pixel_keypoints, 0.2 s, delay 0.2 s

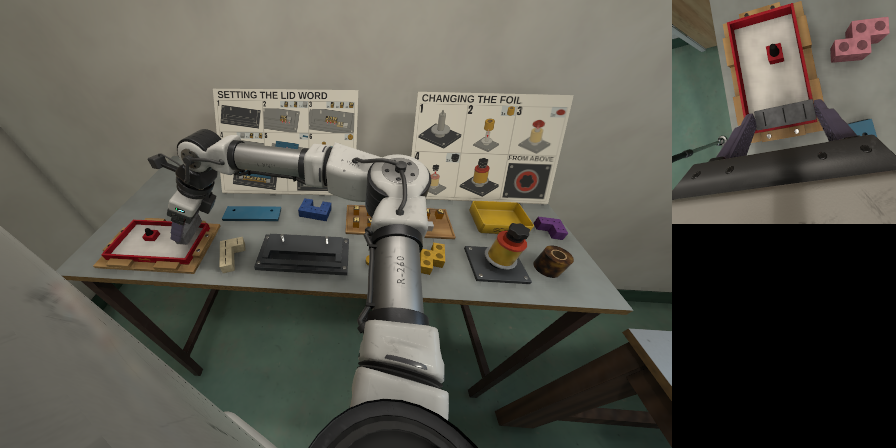R -361 -3 628, -50 59 63, 6 -70 71, 81. Base. Camera 510, 0 -72 -70

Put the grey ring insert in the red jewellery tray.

R361454517344524520361484511 B500500500
